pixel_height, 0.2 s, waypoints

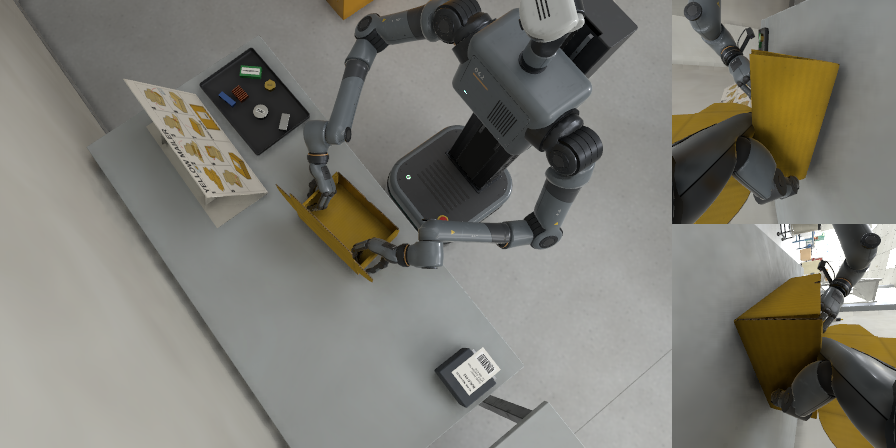R -70 1479 406, -50 68 -53, 67 -7 -73, 4, tips 19 33 123, 24 53 123, 6 55 123, -13 56 120. L 82 1465 216, -57 68 -46, 65 3 -76, 34, tips 16 -21 123, 26 -72 125, 6 -72 124, -15 -72 121. Base. Camera 1511, 0 97 22, 100 0 0

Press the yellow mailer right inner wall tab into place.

R312203013499499501496t503537481i499483492m500491496r500496499 L362263042500501500499t500500500i500499500m500499500r500500500 B500500500
